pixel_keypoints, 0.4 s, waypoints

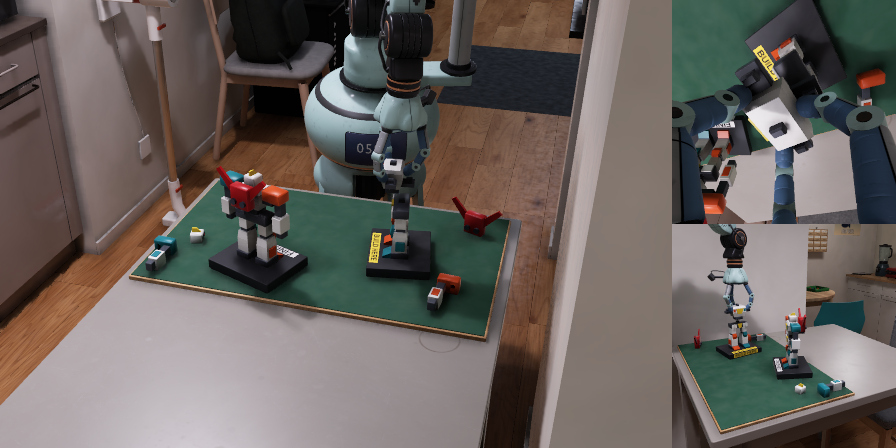R 112 -105 1474, -4 85 52, 35 50 -79, 49, tips 0 -38 146, 17 10 145, -34 20 146. Base. Camera 1603, 0 -86 -50

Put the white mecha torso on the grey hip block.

R575330495563411491576429499t500508498i493496497m510494498 B500500500
